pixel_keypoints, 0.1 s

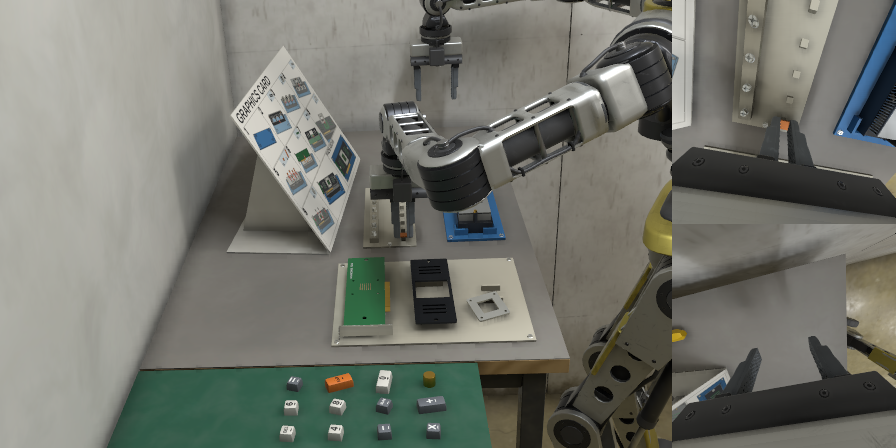R 224 -290 1833, 6 88 46, 100 -4 -7, 67. L 121 11 1474, 6 88 46, 100 -3 -7, 12. Base. Camera 722, -7 -89 -46

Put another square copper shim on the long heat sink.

R598226500579306500618304500 L567400498575492499563493498 B500500500
